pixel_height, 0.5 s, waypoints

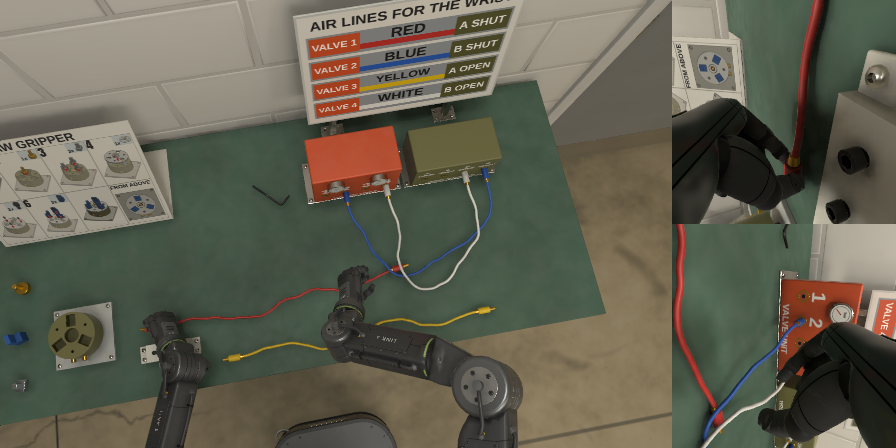R 69 1158 149, 64 70 31, -49 6 87, 16, tips 12 19 104, 13 60 105, 6 36 62, -8 34 55, -18 33 50. L -436 1245 44, -70 71 -6, 3 -5 -100, 2, tips 13 -29 104, 13 -50 105, 5 -37 56, -8 -34 50, -18 -33 45. Base. Camera 1263, 0 97 23, 100 0 0

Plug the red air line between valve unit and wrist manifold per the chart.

R366279105500500500499t500500500i500500500m500500499l500500500 L127313028500500500498t501487496i502514495m500499497r500499498l500499498 B500500500
